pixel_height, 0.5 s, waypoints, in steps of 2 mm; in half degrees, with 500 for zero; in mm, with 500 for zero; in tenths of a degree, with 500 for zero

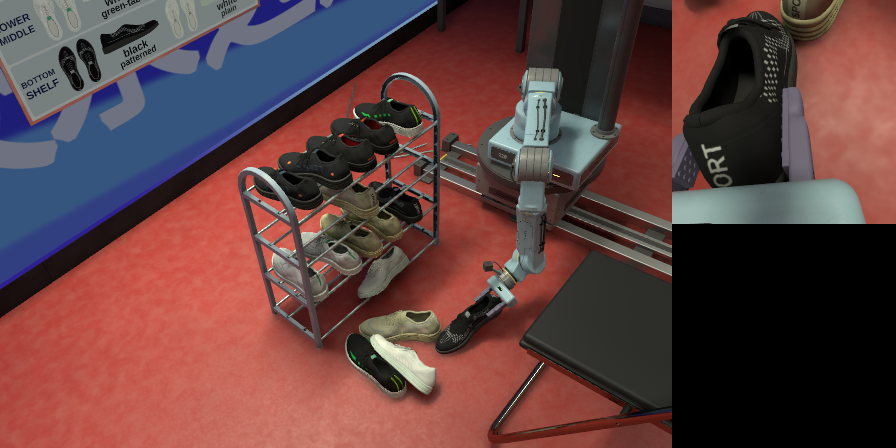R 285 1492 1243, -81 46 -37, -42 -2 91, 53. Base. Camera 1593, -7 67 74, 99 10 0

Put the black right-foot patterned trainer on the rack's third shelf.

R484295061500501500492
